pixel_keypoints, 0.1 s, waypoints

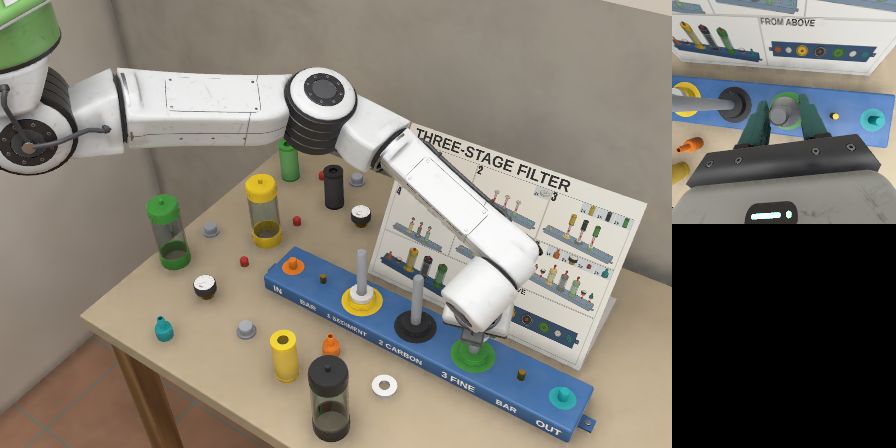R 227 161 1135, 19 30 93, 94 20 -26, 41. Base. Camera 1002, -3 -74 -68

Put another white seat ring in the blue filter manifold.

R637650521621662519655675520 B500501500
